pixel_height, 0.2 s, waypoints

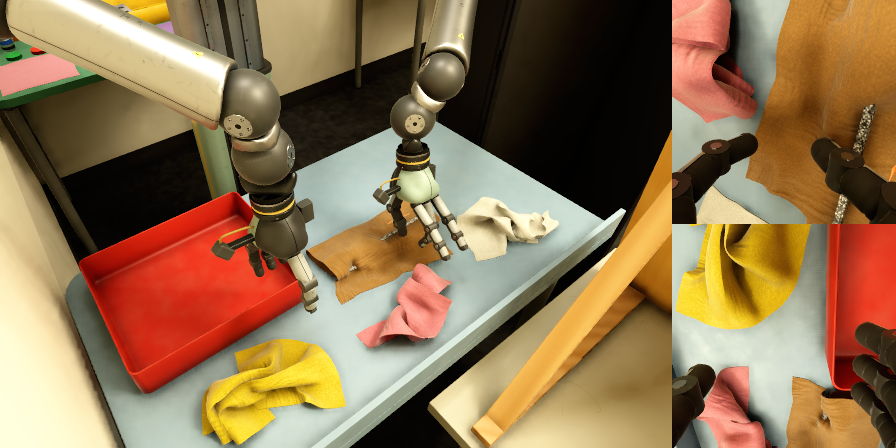R -83 572 450, 5 100 -7, -61 9 79, 95, tips 0 -57 145, 23 55 147, 0 55 147, -23 55 147. L 140 651 625, 7 96 -26, -60 24 76, 36, tips 0 28 145, 23 -102 129, 0 -26 146, -23 -103 129. Base. Camera 714, -1 70 71, 100 2 0

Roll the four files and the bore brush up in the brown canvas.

R288280141500500500501t500500500i500500500m500500500r500500500 L417233061504499501495t500497500i500500500m500503500r500501501 B500500500
